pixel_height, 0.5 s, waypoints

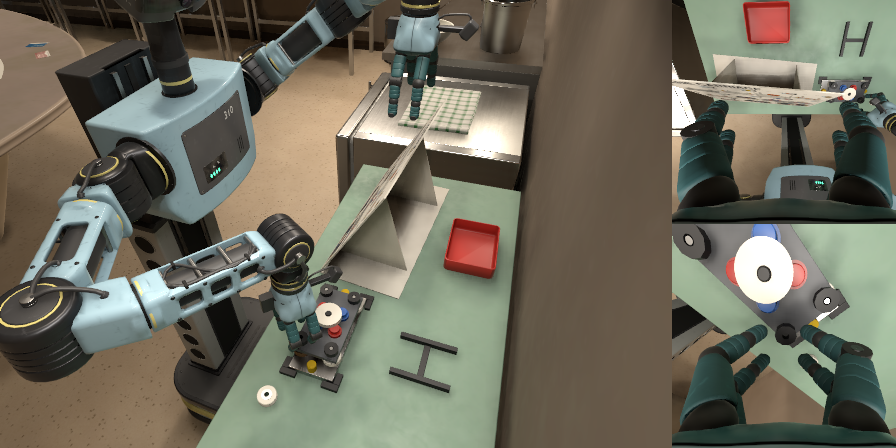R -101 647 438, -3 100 -1, 45 0 -89, 33, tips 19 -25 131, 19 25 131, -19 24 131, -19 -24 131. L 120 328 704, 0 100 0, -37 0 -93, 112, tips 19 66 131, 19 -66 131, -19 -66 131, -19 66 131. Base. Camera 729, -3 67 75, 100 5 0

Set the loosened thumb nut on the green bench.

R290333069499576508501i500499501m500500500r500501500 L412093402500500500500 B500500500
